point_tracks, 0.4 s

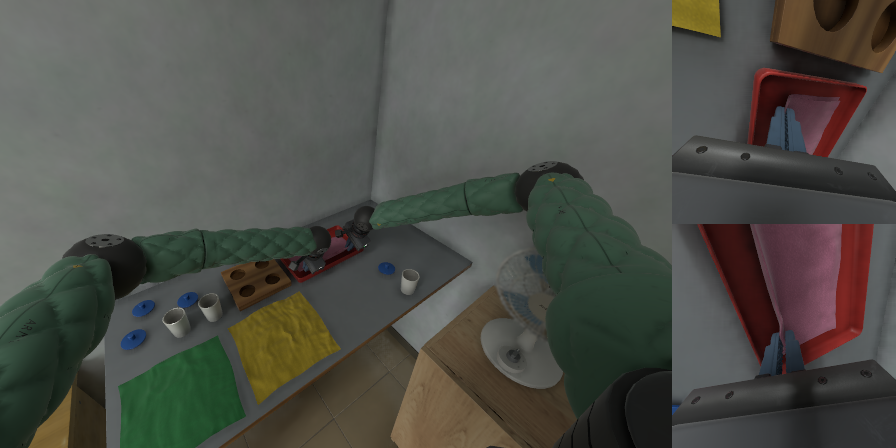R 54 93 1096, -25 54 81, -53 -77 35, 7. L -110 161 999, -25 53 81, -53 -77 35, 2. Base. Camera 742, 0 -81 -59
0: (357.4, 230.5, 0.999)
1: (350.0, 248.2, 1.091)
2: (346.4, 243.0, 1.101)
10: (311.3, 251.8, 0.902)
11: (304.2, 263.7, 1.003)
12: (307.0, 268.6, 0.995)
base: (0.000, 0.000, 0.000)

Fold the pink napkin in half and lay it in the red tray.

0: (357.9, 231.6, 0.999)
1: (350.2, 248.9, 1.091)
2: (347.0, 244.1, 1.100)
10: (311.6, 253.0, 0.901)
11: (304.5, 264.9, 1.002)
12: (307.4, 269.8, 0.994)
